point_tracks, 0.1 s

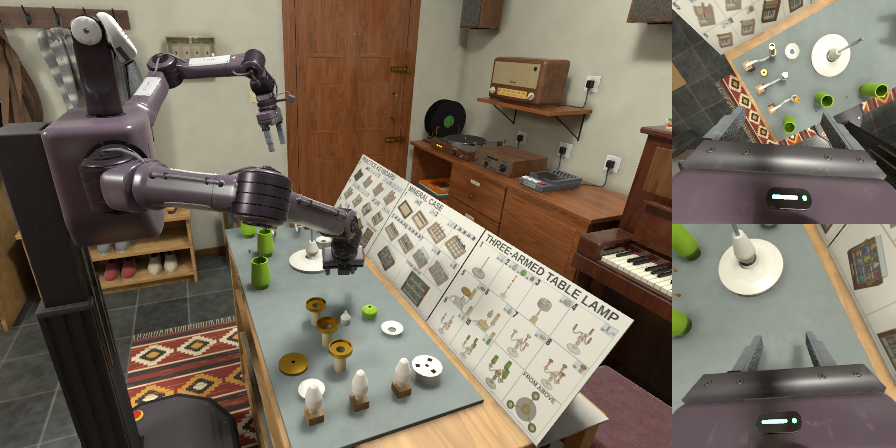R 12 135 1196, -7 47 88, 99 -4 10, 62. L -209 -284 1458, 19 91 36, -19 40 -90, 110. Base. Camera 714, 1 -91 -41
0: (342.7, 252.8, 1.090)
1: (325.2, 270.0, 1.192)
2: (353.0, 268.6, 1.200)
10: (267.9, 109.2, 1.415)
11: (270.3, 147.6, 1.400)
12: (281.9, 139.4, 1.517)
base: (0.000, 0.000, 0.000)

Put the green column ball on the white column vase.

0: (355.7, 262.3, 1.055)
1: (334.6, 280.0, 1.153)
2: (362.8, 277.3, 1.167)
10: (267.9, 109.2, 1.414)
11: (270.3, 147.7, 1.400)
12: (282.0, 139.4, 1.516)
